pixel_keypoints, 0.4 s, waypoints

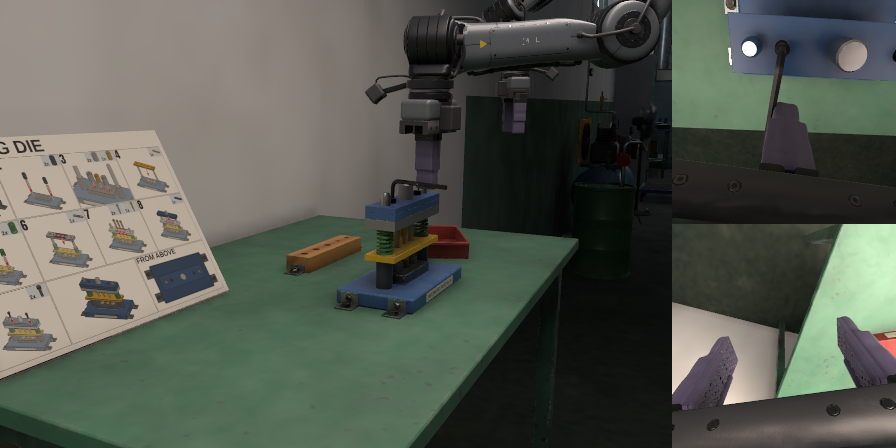R 444 -241 1642, 0 98 18, -3 18 -98, 94. L 140 -66 1005, 0 98 20, 58 -16 80, 0. Base. Camera 1160, 0 -98 -18

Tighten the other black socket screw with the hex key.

R677282499669354499681357499 L591285499593403506581406488 B500500500
